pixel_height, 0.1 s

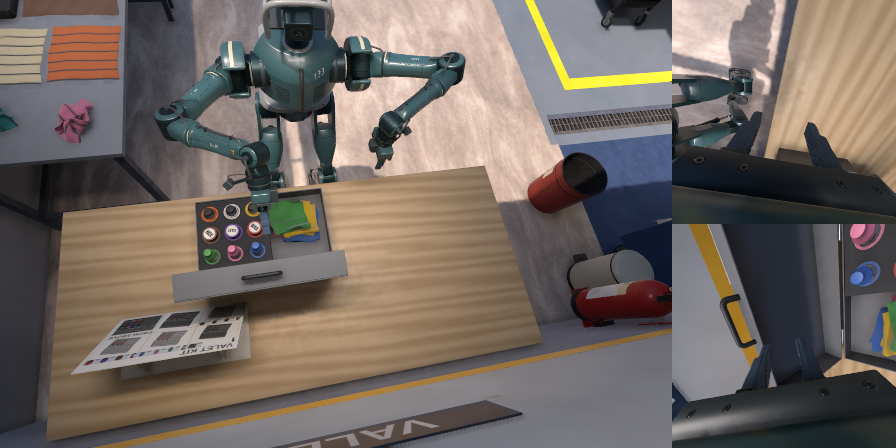R -106 940 298, 12 69 -72, -12 73 68, 34. L 259 1092 625, -1 100 -2, 17 -2 -99, 60. Base. Camera 1287, 9 94 32, 99 -10 0

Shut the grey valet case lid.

R262240364490500498500 L375157195 B500500500
